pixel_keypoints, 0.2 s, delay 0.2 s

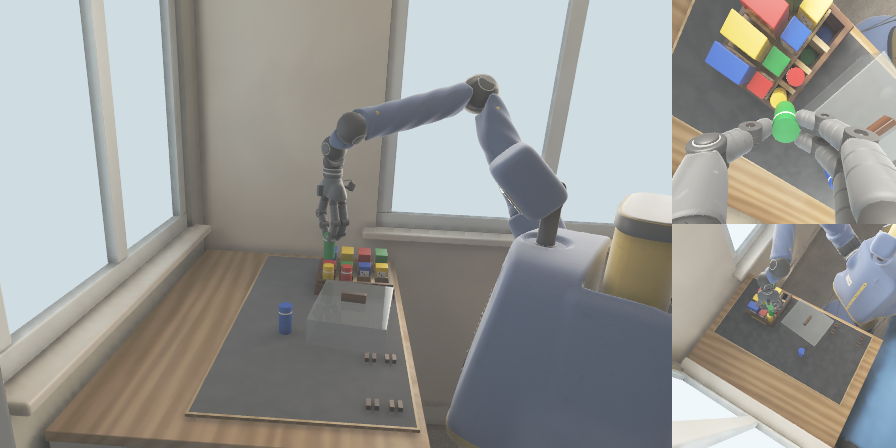R -20 26 1449, -6 95 29, 52 28 -81, 25, tips 0 -24 176, 15 23 178, -15 24 178. Base. Camera 672, 4 -95 -30

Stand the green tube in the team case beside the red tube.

R524466511518519505526522517t500513495i500489496m500489496 B500500500
